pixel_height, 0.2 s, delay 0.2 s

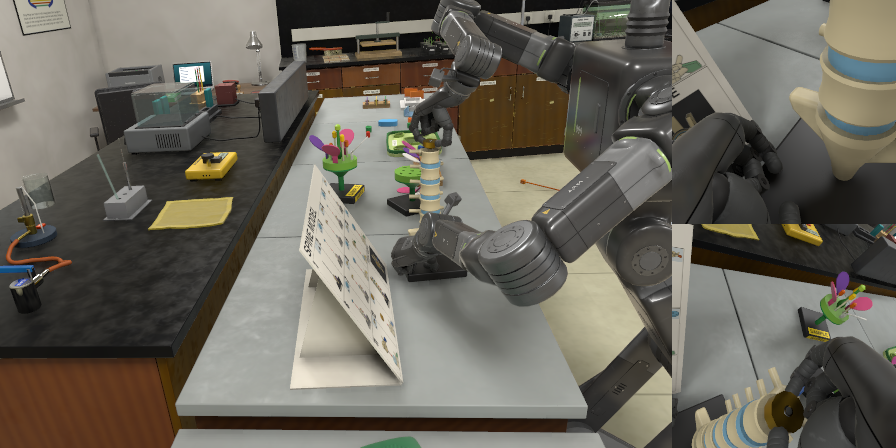R 188 344 1169, 0 100 0, -65 0 76, 16, tips 17 25 107, 17 67 108, 7 45 63, -10 43 55, -22 42 50. L 156 620 1124, 29 86 41, 82 0 -58, 15, tips 17 -26 106, 17 -68 108, 6 -43 74, -10 -40 66, -21 -39 59. Base. Camera 638, -3 40 91, 100 7 0

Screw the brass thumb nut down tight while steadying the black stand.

R430146293500491500502t500499500i500502500m500500500r500500500l500500500 L419267015500500500501t498500501i499499500m500500500l500500499 B500500500
